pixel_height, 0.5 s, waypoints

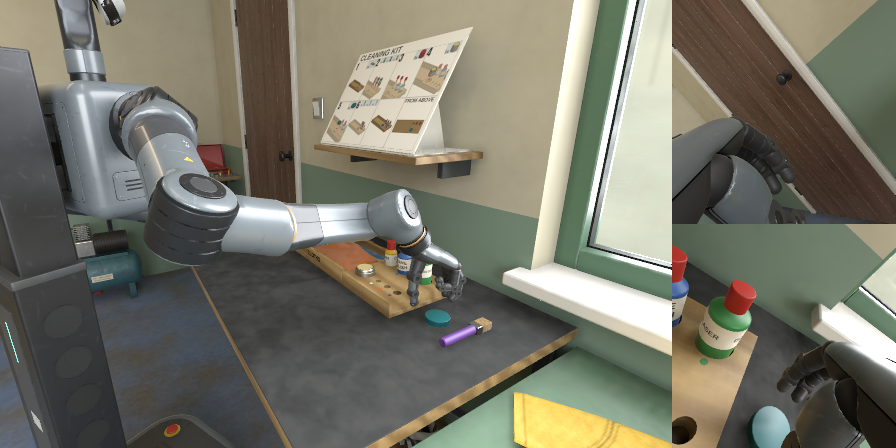R 196 362 674, 0 100 0, 95 0 32, 64, tips 16 6 124, 27 87 125, 6 88 125, -13 41 67. L -493 324 1233, 12 86 49, -21 50 -84, 25, tips 17 -26 123, 25 -67 124, 6 -67 124, -14 -67 121. Camera 417, 0 29 96, 100 1 0

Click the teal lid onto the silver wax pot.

R436299048500500500501t500499500i500499500m500500500r500500500 L197211094500500500499t500500500i501499500m500500500r500500500
